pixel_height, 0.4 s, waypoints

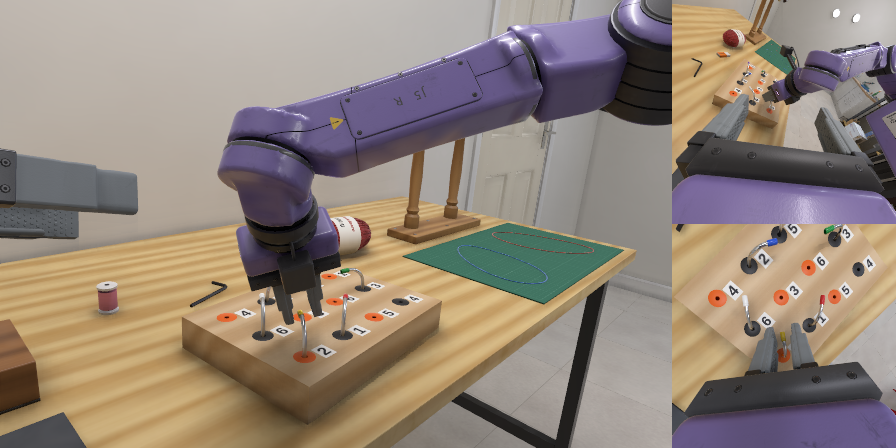R -27 235 502, 12 87 47, 94 -26 23, 22. L -182 91 342, 67 21 71, 72 -39 -57, 94. Camera 327, 2 26 97, 100 -6 0

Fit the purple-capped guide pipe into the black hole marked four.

R306259136494513519500 L086207237
